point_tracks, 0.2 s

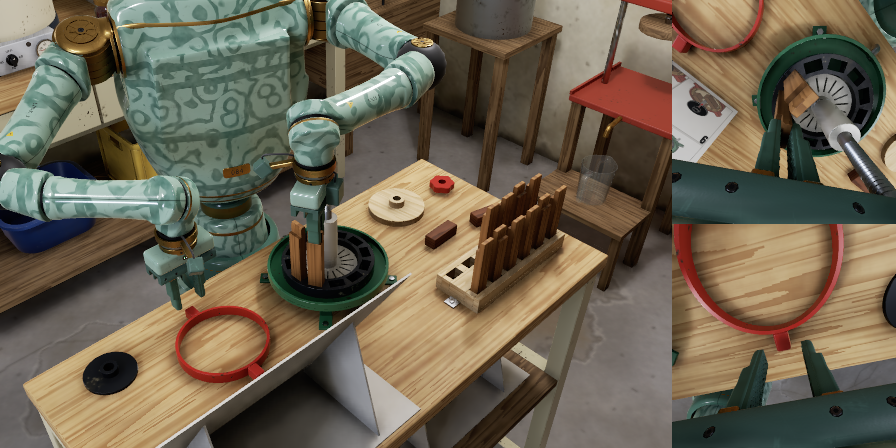R -262 127 1244, 1 79 61, -73 42 -54, 38. L -34 15 1202, 0 78 62, 29 -60 75, 9. Base. Camera 921, -1 -79 -61
0: (177.3, 242.2, 1.170)
1: (200.6, 286.9, 1.259)
2: (173.2, 302.4, 1.228)
10: (313.6, 174.1, 1.127)
11: (317.7, 227.0, 1.212)
12: (312.6, 237.2, 1.191)
base: (0.000, 0.000, 0.000)

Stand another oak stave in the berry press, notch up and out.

0: (177.4, 242.1, 1.170)
1: (200.7, 286.9, 1.259)
2: (173.3, 302.4, 1.228)
10: (313.7, 174.5, 1.127)
11: (319.3, 224.5, 1.219)
12: (311.1, 240.7, 1.184)
